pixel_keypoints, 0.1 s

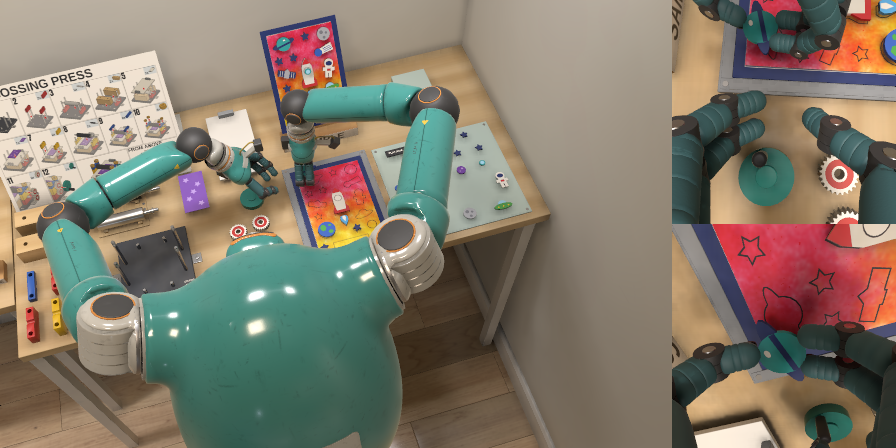R -69 -120 1661, 4 52 85, 1 85 -52, 25, tips 0 -24 130, 12 17 130, -12 18 130. L -149 -96 1611, 59 27 76, 28 81 -51, 26, tips 0 22 145, 12 -21 146, -12 -22 147. Base. Camera 1381, -4 -52 -85

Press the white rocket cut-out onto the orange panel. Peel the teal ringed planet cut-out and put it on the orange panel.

R466375500470415498470430503t500504498i500497499m500497499 L398409500437450499432423501t500500500i500499500m500500500 B500500500
